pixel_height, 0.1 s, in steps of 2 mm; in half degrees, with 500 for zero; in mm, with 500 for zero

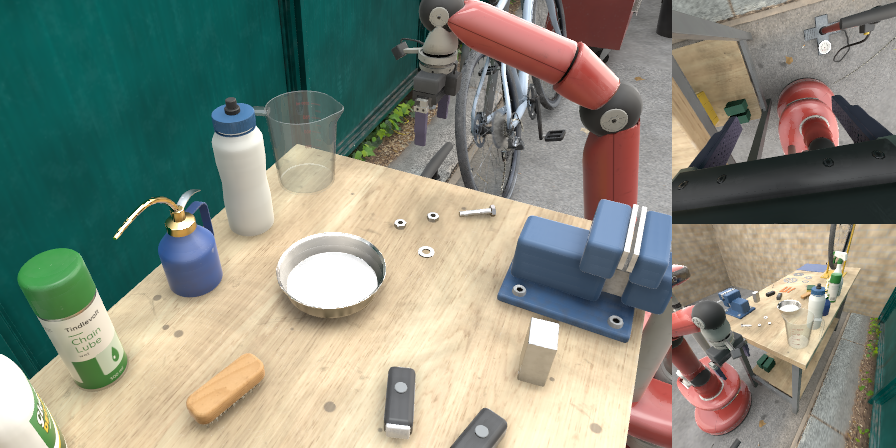R 171 532 954, 0 100 0, 48 0 88, 110. Camera 1454, -2 63 78, 100 4 0

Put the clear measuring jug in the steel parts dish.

R426117470502498509474
